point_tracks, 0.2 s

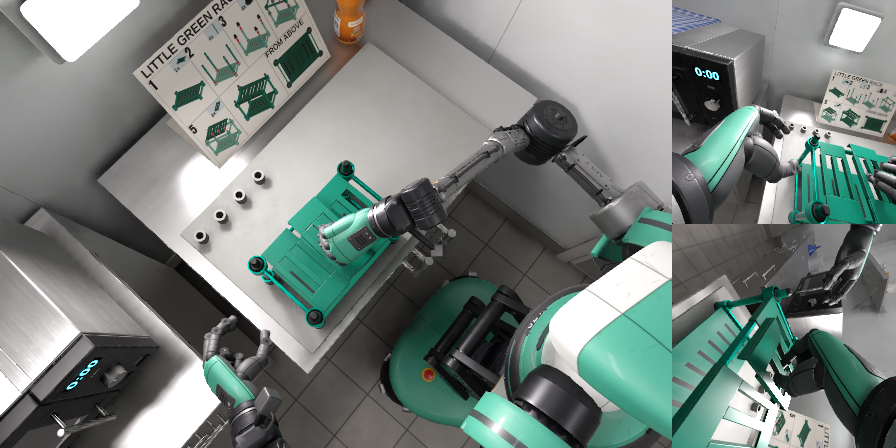R -8 24 868, -42 -15 89, -67 72 -20, 1, tips 16 35 124, 16 57 126, 6 45 63, -10 43 56, -22 42 51. L -146 177 759, 21 -52 83, 96 27 -7, 42, tips 15 -18 124, 24 -75 125, 7 -76 125, -10 -40 66, -21 -39 60. Base. Camera 1069, 0 -26 -97
0: (361.0, 248.6, 0.761)
1: (334.6, 232.0, 0.870)
2: (327.2, 240.0, 0.866)
3: (0.016, 0.035, 0.124)
4: (0.016, 0.057, 0.126)
5: (0.006, 0.045, 0.063)
6: (-0.010, 0.043, 0.056)
7: (-0.022, 0.042, 0.051)
10: (215.4, 390.1, 0.659)
11: (264.2, 335.9, 0.757)
12: (228.6, 325.0, 0.761)
13: (0.015, -0.018, 0.124)
14: (0.024, -0.075, 0.125)
15: (0.007, -0.076, 0.125)
16: (-0.010, -0.040, 0.066)
17: (-0.021, -0.039, 0.060)
base: (0.000, 0.000, 0.000)

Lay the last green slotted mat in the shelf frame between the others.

0: (361.4, 248.5, 0.760)
1: (334.5, 232.1, 0.869)
2: (327.4, 239.8, 0.865)
3: (0.018, 0.046, 0.120)
4: (0.018, 0.046, 0.122)
5: (0.006, 0.045, 0.062)
10: (215.4, 390.2, 0.659)
11: (264.3, 336.0, 0.757)
12: (228.6, 325.1, 0.761)
